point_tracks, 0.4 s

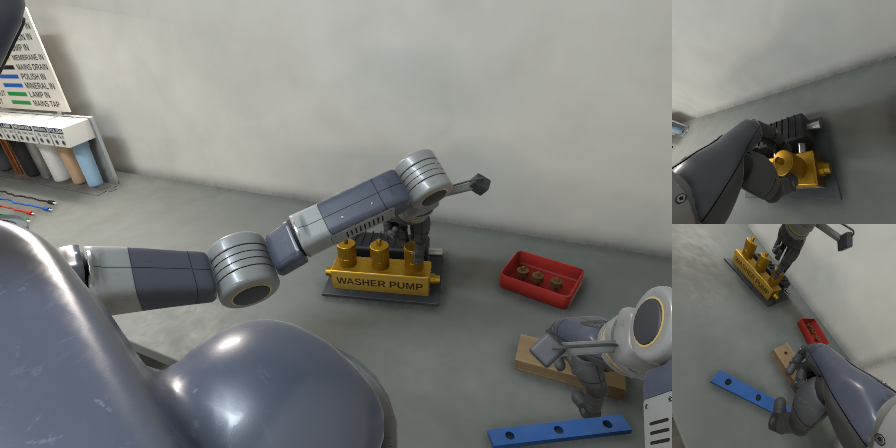R 301 210 562, 11 85 51, 0 -51 86, 22, tips 17 21 107, 17 72 108, 6 44 74, -10 40 66, -21 39 59. L 152 52 845, 11 85 51, 12 50 -86, 31, tips 15 -23 124, 24 -69 125, 6 -70 125, -10 -40 65, -21 -39 59. Base. Camera 594, -11 -85 -51
0: (584.8, 316.6, 0.500)
1: (575.1, 399.4, 0.544)
2: (560.3, 372.5, 0.580)
3: (0.017, 0.021, 0.107)
4: (0.017, 0.072, 0.108)
5: (0.006, 0.044, 0.074)
6: (-0.010, 0.040, 0.066)
7: (-0.021, 0.039, 0.059)
10: (412.0, 194.8, 0.784)
11: (416.8, 257.0, 0.823)
12: (409.5, 242.5, 0.867)
13: (0.015, -0.023, 0.124)
14: (0.024, -0.069, 0.125)
15: (0.006, -0.070, 0.125)
16: (-0.010, -0.040, 0.065)
17: (-0.021, -0.039, 0.059)
base: (0.000, 0.000, 0.000)

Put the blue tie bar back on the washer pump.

0: (583.9, 316.2, 0.500)
1: (574.3, 399.0, 0.544)
2: (559.6, 372.2, 0.579)
3: (0.017, 0.021, 0.106)
5: (0.006, 0.044, 0.075)
6: (-0.010, 0.040, 0.067)
7: (-0.022, 0.039, 0.059)
10: (411.3, 194.9, 0.784)
11: (407.7, 254.3, 0.834)
12: (416.9, 245.3, 0.856)
13: (0.017, -0.046, 0.117)
14: (0.022, -0.058, 0.122)
15: (0.006, -0.059, 0.121)
16: (-0.010, -0.040, 0.060)
17: (-0.020, -0.039, 0.055)
